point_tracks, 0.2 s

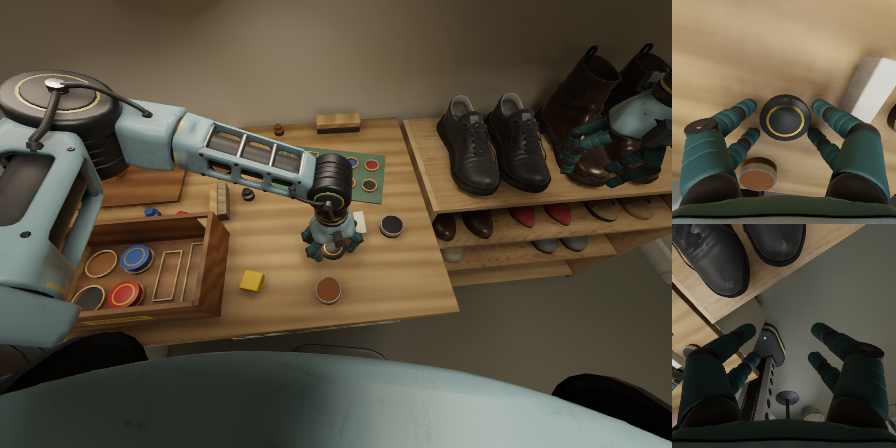R 451 -101 464, 0 50 87, 92 35 -20, 57, tips 19 -37 130, 19 36 131, -19 36 131, -19 -36 131. L -8 49 588, 0 50 87, 95 -26 15, 56, tips 19 36 131, 19 -36 131, -19 -36 131, -19 36 131. Base. Camera 1348, 0 -50 -87
0: (663.7, 105.7, 0.360)
1: (566.3, 159.5, 0.471)
2: (614.5, 172.7, 0.456)
3: (0.019, -0.037, 0.130)
4: (0.019, 0.036, 0.131)
5: (-0.019, 0.036, 0.131)
6: (-0.019, -0.036, 0.131)
10: (330.6, 217.1, 0.484)
11: (347.4, 240.1, 0.594)
12: (315.0, 249.4, 0.582)
13: (0.019, 0.036, 0.131)
14: (0.019, -0.036, 0.131)
15: (-0.019, -0.036, 0.131)
16: (-0.019, 0.036, 0.131)
base: (0.000, 0.000, 0.000)

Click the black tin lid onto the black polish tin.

0: (663.2, 105.6, 0.360)
1: (566.2, 159.5, 0.472)
2: (614.3, 172.6, 0.456)
4: (0.019, 0.037, 0.131)
6: (-0.019, -0.037, 0.131)
10: (330.8, 217.2, 0.484)
11: (346.1, 240.7, 0.594)
12: (316.3, 249.1, 0.583)
13: (0.019, 0.031, 0.131)
14: (0.019, -0.031, 0.131)
15: (-0.019, -0.031, 0.131)
16: (-0.019, 0.031, 0.131)
